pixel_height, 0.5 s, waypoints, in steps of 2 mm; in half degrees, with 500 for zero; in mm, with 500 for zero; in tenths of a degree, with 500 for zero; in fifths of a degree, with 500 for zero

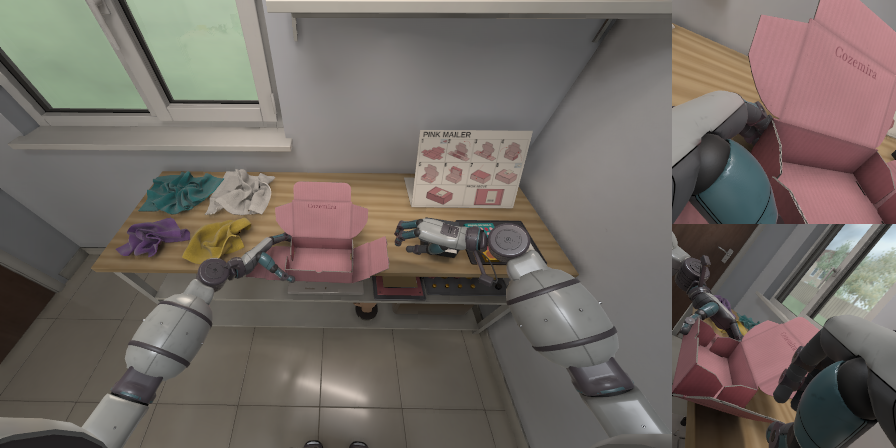R 209 609 433, -44 84 31, -78 -53 33, 22, tips 22 38 152, 30 79 154, 6 81 154. L -142 723 454, 88 47 -3, -4 1 -100, 119, tips 21 15 149, 32 -135 147, 8 -134 152. Base. Head 1 50. Camera 1514, 0 77 64, 100 0 0

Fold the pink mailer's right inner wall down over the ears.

R400257416506500514508t500495501i500504501m500503501 L294259394499500500496t496486502i498511504m500511501 B500500500
